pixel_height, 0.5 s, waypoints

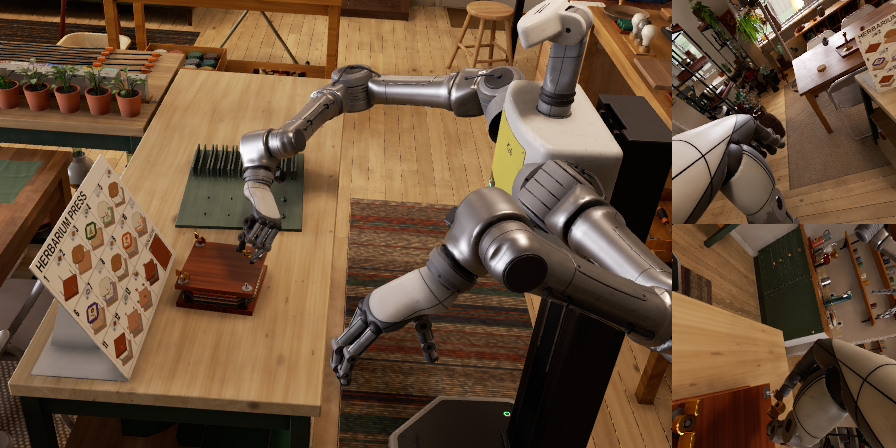R -135 985 1354, -42 84 -34, 57 -4 -82, 20, tips 14 24 134, 16 72 136, 7 48 71, -11 46 64. L 104 699 743, 0 100 0, 97 0 26, 104, tips 9 10 133, 25 -112 135, 6 -113 135, -11 -113 131. Base. Camera 1107, 3 55 83, 100 -6 0

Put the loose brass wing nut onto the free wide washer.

R245252122515528472485t500507498i501493498m500500500r500500499 L385356408 B500500500
